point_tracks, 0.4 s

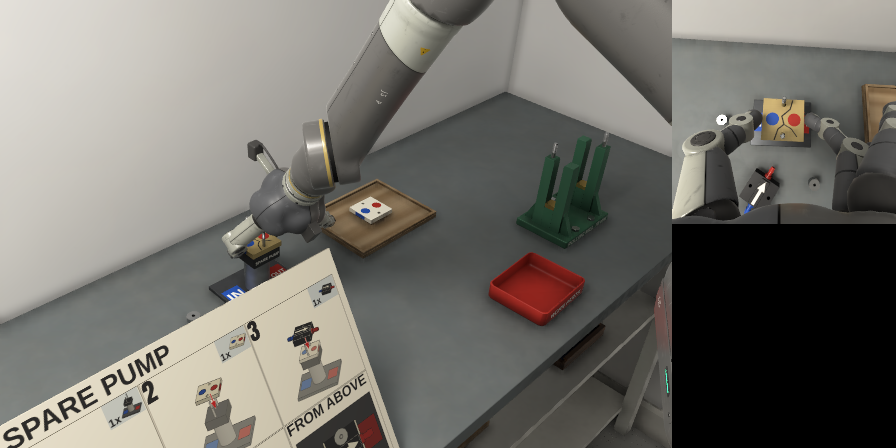R -123 21 1176, -42 41 81, 72 -38 57, 57, tips 0 -42 176, 30 124 157, 0 39 178, -30 125 157. Base. Camera 803, 3 -82 -57
0: (285.6, 203.8, 1.080)
1: (238.3, 246.1, 1.154)
2: (276.4, 227.1, 1.199)
3: (0.000, -0.042, 0.176)
4: (0.030, 0.124, 0.157)
5: (0.000, 0.039, 0.178)
6: (-0.030, 0.125, 0.157)
base: (0.000, 0.000, 0.000)

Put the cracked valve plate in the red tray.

0: (285.5, 203.3, 1.079)
1: (242.8, 243.3, 1.159)
2: (272.0, 228.8, 1.193)
3: (0.000, -0.036, 0.175)
4: (0.030, 0.117, 0.163)
5: (0.000, 0.029, 0.177)
6: (-0.030, 0.118, 0.163)
